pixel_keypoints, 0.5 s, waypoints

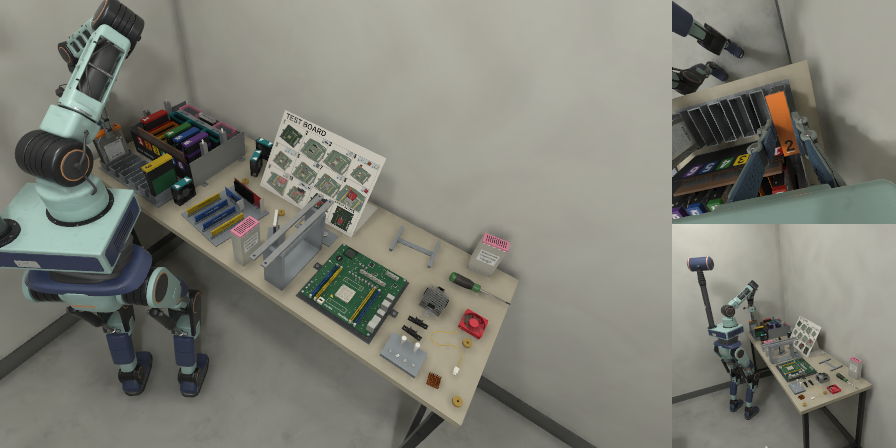R -824 -335 1361, -12 67 73, -83 -47 31, 26. Base. Camera 1009, 11 -67 -73

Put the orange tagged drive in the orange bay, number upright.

R245252420259310424256302427 B500500500
